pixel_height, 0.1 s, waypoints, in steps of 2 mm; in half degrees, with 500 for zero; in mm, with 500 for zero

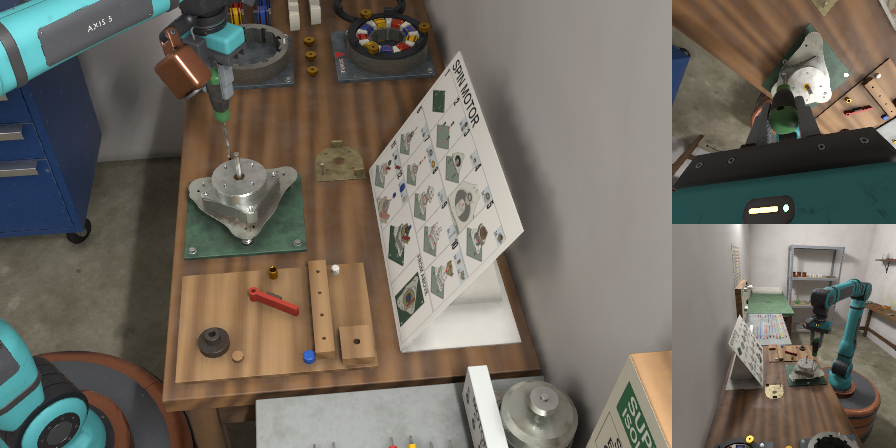R -209 759 1040, 1 100 1, 85 0 -52, 31. Camera 1801, -1 73 69, 100 1 0

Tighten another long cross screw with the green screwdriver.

R216083524499487500491
